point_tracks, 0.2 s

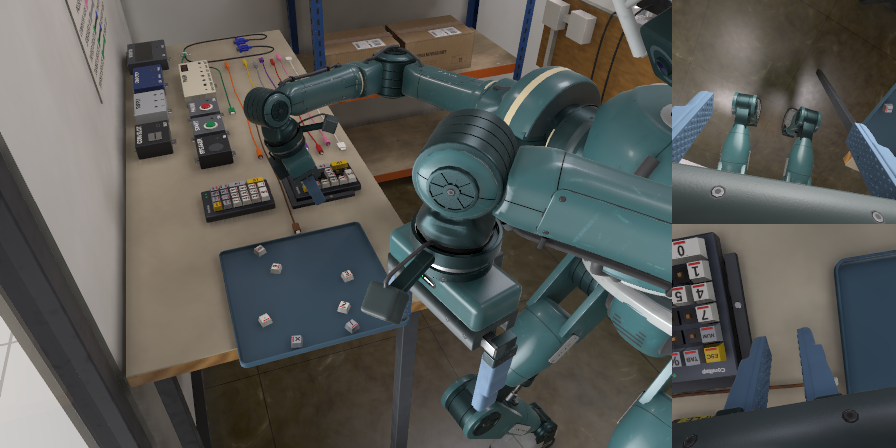R -39 -59 1024, 36 64 68, 36 58 -73, 23. L 98 118 506, 4 77 64, -53 -53 67, 110. Base. Camera 1465, -4 -77 -64
0: (288.5, 146.1, 0.942)
1: (310.9, 186.1, 1.040)
2: (318.3, 198.3, 1.008)
10: (451.6, 255.0, 0.429)
11: (397.3, 304.3, 0.549)
12: (487.8, 398.6, 0.463)
base: (0.000, 0.000, 0.000)

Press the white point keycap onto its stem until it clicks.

0: (277.2, 164.9, 0.897)
1: (300.9, 204.4, 0.996)
2: (309.4, 217.5, 0.965)
10: (451.5, 255.3, 0.429)
11: (397.3, 304.4, 0.549)
12: (487.8, 398.8, 0.463)
